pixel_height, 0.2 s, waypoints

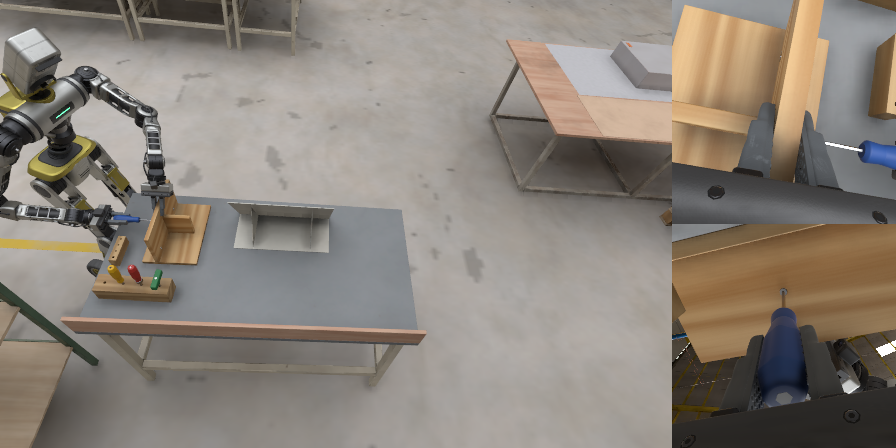R -761 1351 986, 100 -2 0, 0 2 100, 27. L -608 1287 982, 1 81 -59, -100 0 -1, 16. Base. Camera 1437, 8 79 60, 100 -10 0

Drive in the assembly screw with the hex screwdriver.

R127219086515501499473 L158213142502500500484 B500500500
